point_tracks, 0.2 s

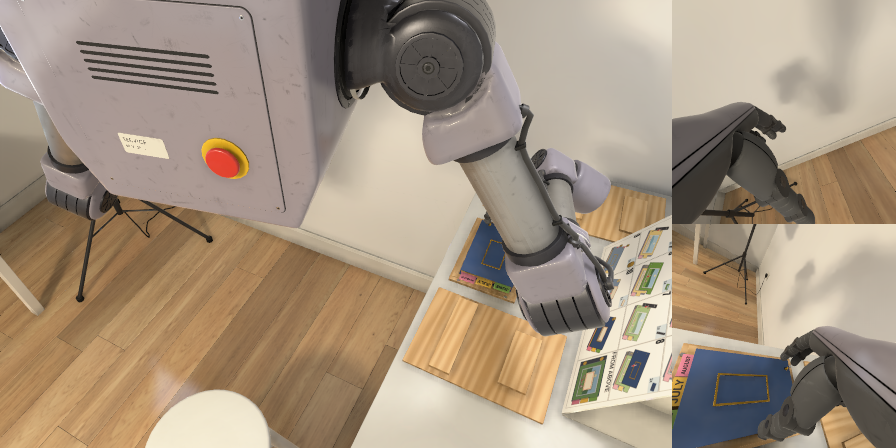R 366 15 1069, 5 69 72, -52 -60 61, 85, tips 15 -1 125, 25 97 126, 5 100 125, -11 40 66, -27 37 59. L -336 -247 1257, 5 68 73, -28 71 -65, 96, tips 15 12 123, 26 -105 124, 5 -106 125, -16 -106 122, -40 -102 103. Base. Camera 1619, -5 -69 -73
0: (519.4, 188.2, 0.982)
1: (525.8, 245.4, 1.037)
2: (490.0, 215.2, 1.100)
3: (0.015, -0.001, 0.125)
4: (0.025, 0.097, 0.126)
5: (0.005, 0.100, 0.125)
6: (-0.011, 0.040, 0.066)
7: (-0.027, 0.037, 0.059)
10: (187.6, 81.2, 1.169)
11: (189.5, 137.9, 1.219)
12: (210.8, 110.8, 1.294)
13: (0.015, 0.012, 0.123)
14: (0.026, -0.105, 0.124)
15: (0.005, -0.106, 0.125)
16: (-0.016, -0.106, 0.122)
17: (-0.040, -0.102, 0.103)
base: (0.000, 0.000, 0.000)

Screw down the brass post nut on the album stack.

0: (520.8, 187.2, 0.983)
1: (520.3, 243.1, 1.042)
2: (497.7, 215.5, 1.099)
3: (0.015, 0.010, 0.125)
4: (0.024, 0.087, 0.126)
5: (0.005, 0.089, 0.125)
6: (-0.012, 0.040, 0.065)
7: (-0.027, 0.038, 0.059)
10: (187.6, 81.2, 1.169)
11: (189.5, 137.9, 1.219)
12: (210.7, 110.8, 1.294)
